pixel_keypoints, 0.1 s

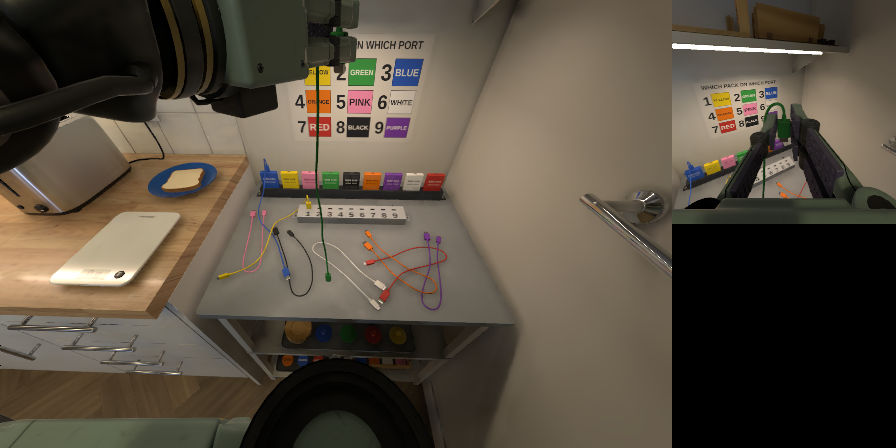R -4 -183 213, 51 -54 67, 86 34 -38, 16. Base. Head 1 45. Camera 529, 0 -71 -70

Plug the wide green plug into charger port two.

R390203500486212486504214514 B500500500 E499500
